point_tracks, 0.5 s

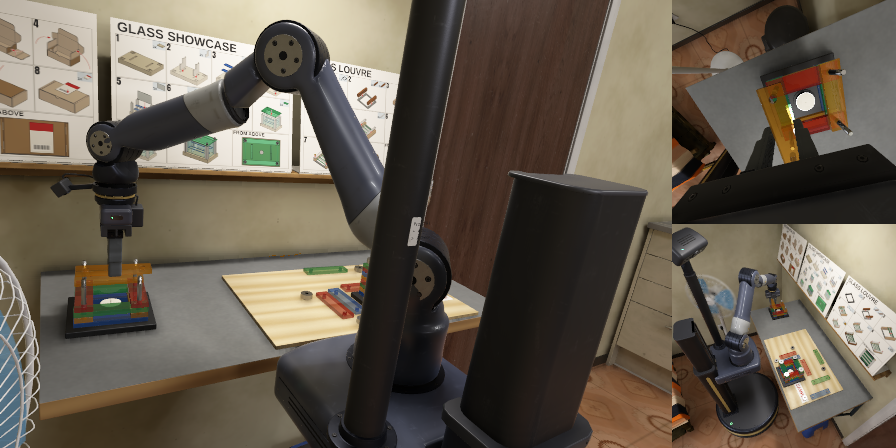R -402 75 824, -14 96 26, -46 -29 84, 29. Base. Camera 463, 14 -96 -26
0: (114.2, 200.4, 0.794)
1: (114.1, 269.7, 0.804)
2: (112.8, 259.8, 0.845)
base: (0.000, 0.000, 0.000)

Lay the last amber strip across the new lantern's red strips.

0: (112.6, 200.7, 0.793)
1: (112.0, 269.0, 0.807)
2: (111.1, 261.0, 0.840)
